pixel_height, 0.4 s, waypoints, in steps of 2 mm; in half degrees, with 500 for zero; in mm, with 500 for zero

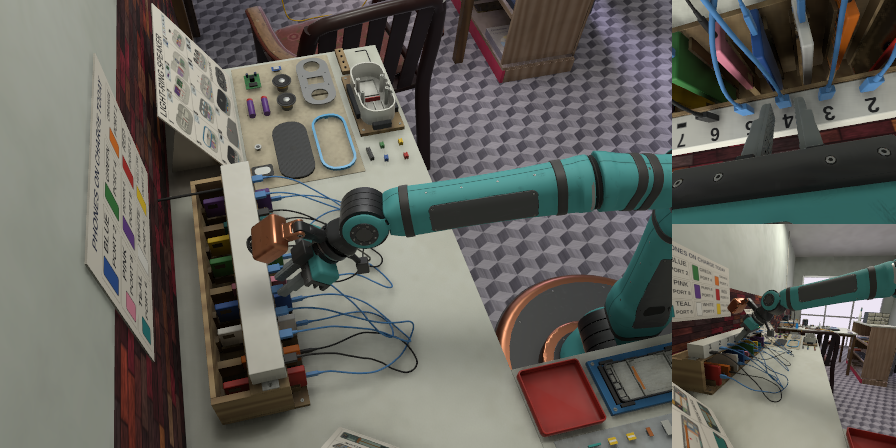R -124 964 569, -68 71 -15, 22 1 -98, 24. Camera 1964, -2 81 59, 100 3 0

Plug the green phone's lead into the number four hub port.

R346234537501500492500
